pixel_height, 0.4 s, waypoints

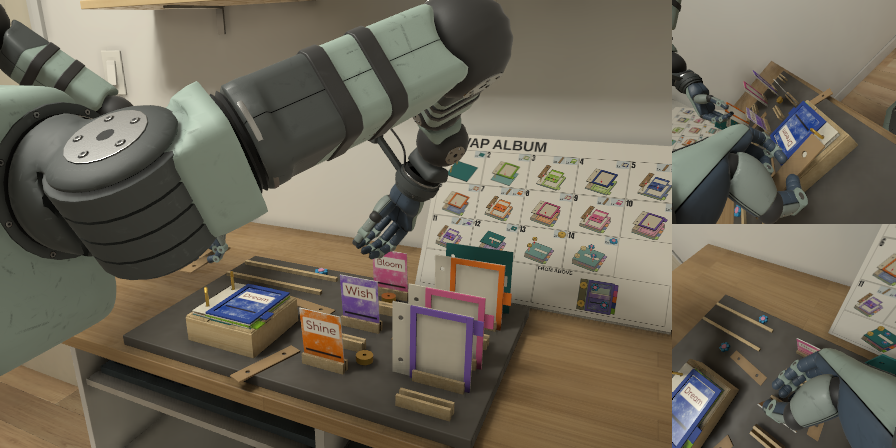R 29 316 817, -75 63 -21, 28 59 76, 13, tips 13 27 104, 17 53 106, 3 52 105, -11 53 102. L -224 354 848, -2 100 -4, -92 0 40, 10, tips 15 -23 91, 15 -53 92, 5 -37 54, -8 -36 48. Base. Camera 470, -1 33 94, 100 3 0

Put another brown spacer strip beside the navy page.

R426230177527507490500t500501500i500500500m500501500r500501500 L215275107497508502490t500496498i501504498m500500500r500500500 B500500500
